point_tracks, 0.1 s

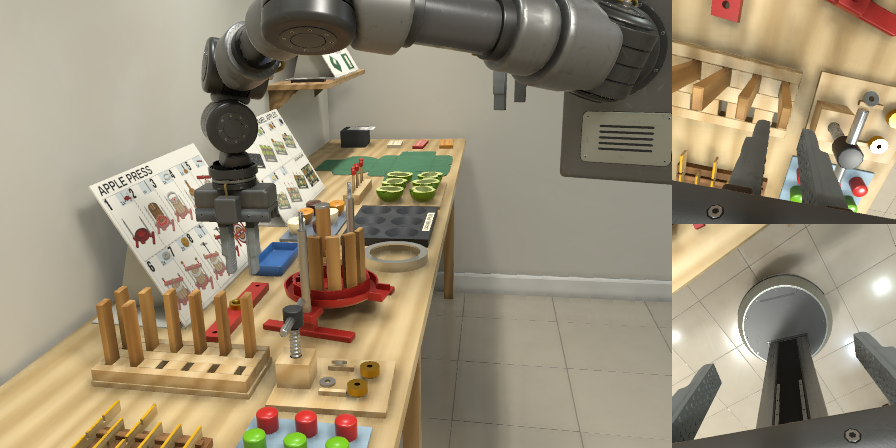R 324 -231 1202, 5 96 29, 53 -27 81, 110. L -139 61 966, 5 96 29, 98 1 -21, 24. Base. Camera 511, -5 -96 -29
0: (511.5, 31.2, 1.167)
1: (498.1, 102.8, 1.149)
2: (519.8, 94.6, 1.254)
10: (233.9, 185.5, 0.931)
11: (255.7, 264.2, 0.961)
12: (227.8, 263.4, 0.970)
base: (0.000, 0.000, 0.000)

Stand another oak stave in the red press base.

0: (511.8, 31.3, 1.167)
1: (498.4, 103.0, 1.150)
2: (520.0, 94.7, 1.254)
10: (235.8, 199.3, 0.936)
11: (256.9, 277.2, 0.966)
12: (229.2, 276.1, 0.975)
